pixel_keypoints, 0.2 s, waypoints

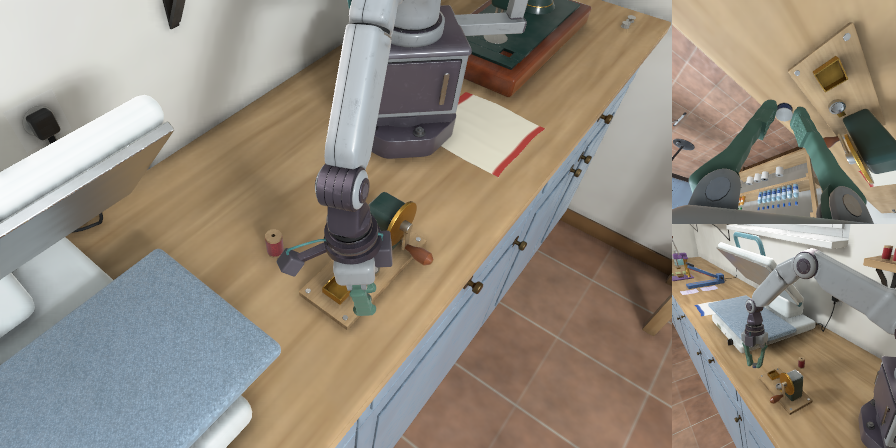R 39 100 721, 15 64 75, 5 -76 65, 19. Camera 1569, 0 -65 -76

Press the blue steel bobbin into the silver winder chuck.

R517488532532577537524550530
